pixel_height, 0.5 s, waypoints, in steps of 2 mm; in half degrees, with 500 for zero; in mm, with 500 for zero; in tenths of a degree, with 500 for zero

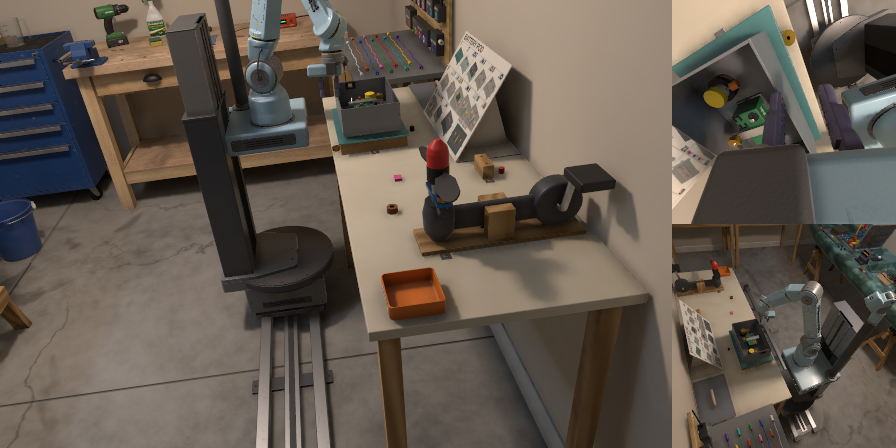R -62 540 1645, -3 98 -18, -99 -1 13, 33. Base. Camera 1539, -6 52 85, 99 11 0

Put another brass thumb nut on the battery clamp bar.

R326103486494426498500 B500500500
